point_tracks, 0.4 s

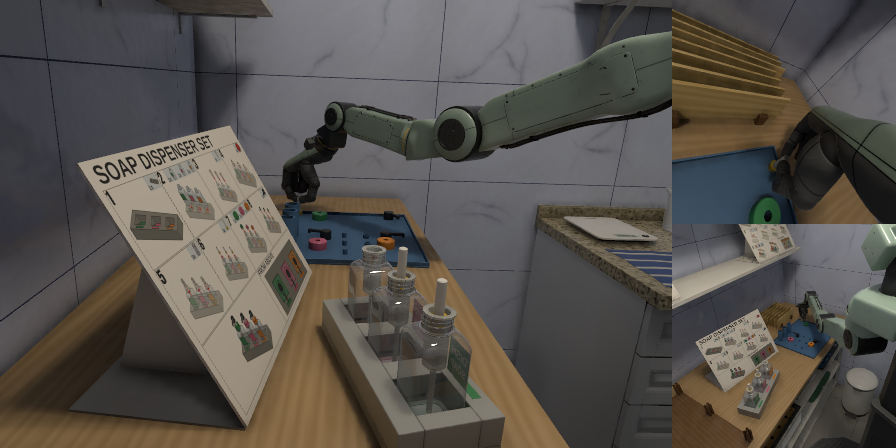R -96 -56 1261, -4 96 28, -73 -22 65, 0, tips 22 41 129, 24 67 131, 8 52 89, -13 48 79. Base. Camera 341, 4 -96 -28
0: (299.4, 156.6, 1.227)
1: (301.1, 202.6, 1.254)
2: (295.9, 201.2, 1.267)
3: (0.022, 0.041, 0.129)
4: (0.024, 0.067, 0.131)
5: (0.008, 0.052, 0.089)
6: (-0.013, 0.048, 0.079)
base: (0.000, 0.000, 0.000)

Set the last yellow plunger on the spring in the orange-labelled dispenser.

0: (299.8, 145.1, 1.213)
1: (301.5, 191.9, 1.240)
2: (296.3, 190.6, 1.253)
3: (0.023, 0.044, 0.127)
4: (0.026, 0.063, 0.130)
5: (0.008, 0.052, 0.082)
6: (-0.013, 0.048, 0.073)
